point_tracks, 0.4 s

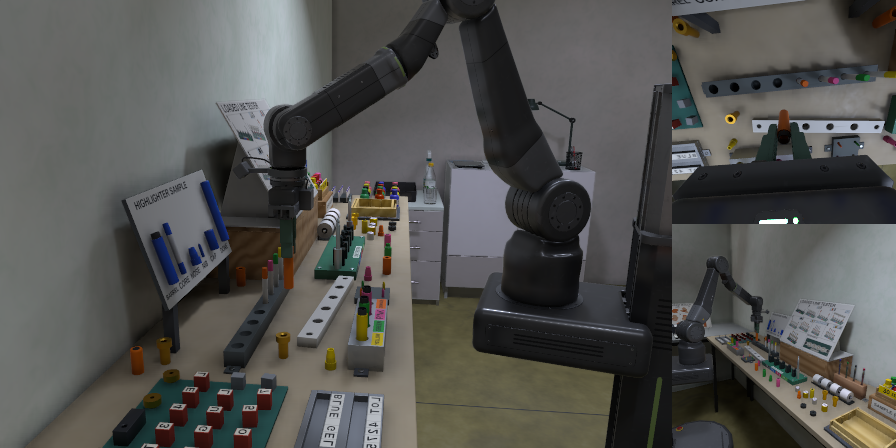R -88 47 1035, -1 97 23, 12 -23 96, 17. Base. Camera 437, 0 -97 -23
0: (286.7, 184.0, 1.007)
1: (285.3, 251.1, 1.017)
2: (289.5, 245.5, 1.053)
base: (0.000, 0.000, 0.000)

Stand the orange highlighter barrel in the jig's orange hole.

0: (338.2, 187.5, 1.012)
1: (336.8, 253.8, 1.025)
2: (338.9, 248.9, 1.056)
